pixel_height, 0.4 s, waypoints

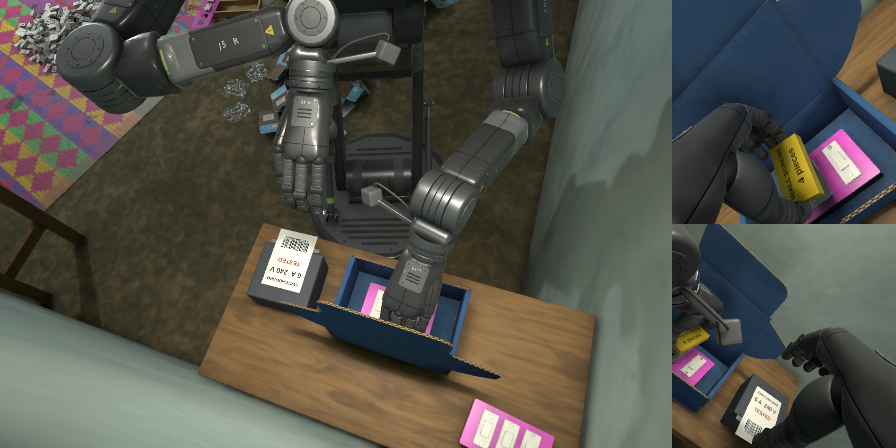R -99 593 345, -4 98 -20, -20 -21 -96, 85, tips 16 -3 125, 21 97 126, 4 97 125, -12 97 121, -27 94 107. L 13 752 194, 0 100 0, 46 0 89, 65, tips 15 -5 124, 21 -84 125, 4 -85 125, -12 -79 122, -28 -81 109. Base. Camera 865, -12 90 41, 99 13 0

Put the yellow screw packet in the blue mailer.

R321180272500500500501t500499500i500499500m500500500r500500500l499503499 L400308063500500500485t500487500i500508499m500504500r500500500l500500500 B500500500
